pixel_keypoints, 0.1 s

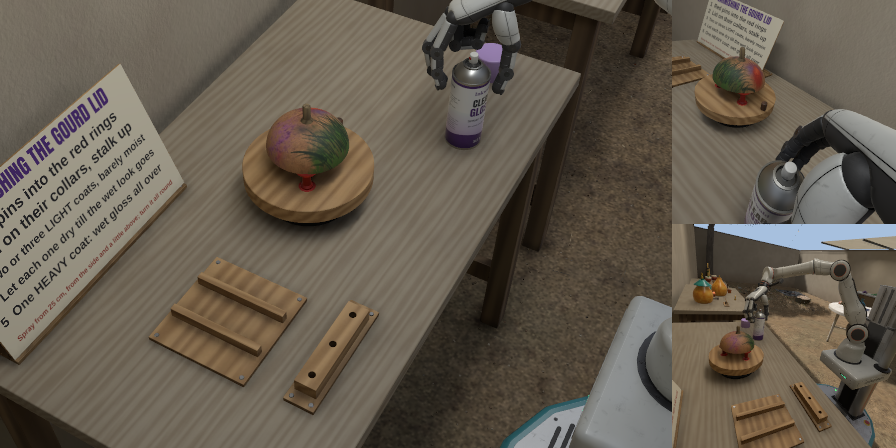R 232 -250 1557, -6 87 50, -98 -14 13, 77, tips 21 17 177, 34 115 178, 8 115 178, -14 58 89, -31 57 82. Base. Camera 1920, 0 -67 -74

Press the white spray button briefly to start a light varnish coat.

R641181499662288499603278499t500498500i500502500m500502500r500500503l501500501 B500500500
